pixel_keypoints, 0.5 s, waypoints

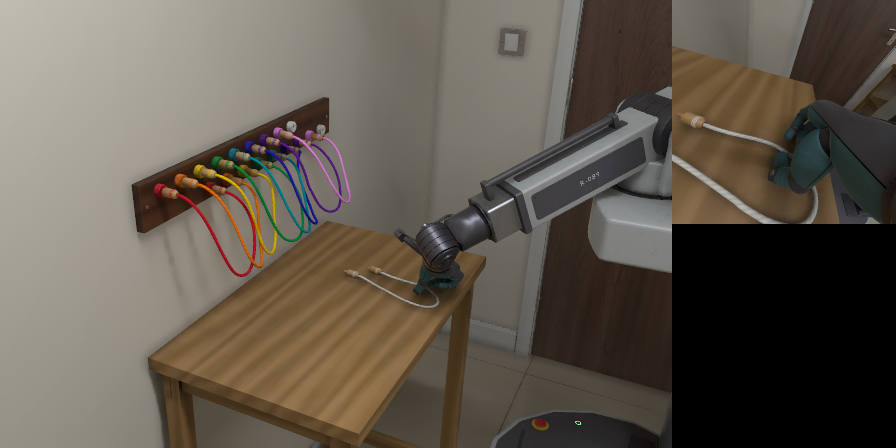R 201 144 1572, -30 74 61, 66 -31 69, 5, tips 17 30 104, 19 66 105, 7 34 84, -9 31 75, -18 31 67. Base. Camera 784, 1 -91 -42

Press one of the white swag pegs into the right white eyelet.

R589510516560570509568564513t500496500i499503501m499502503r500500503l500501503 B500500500
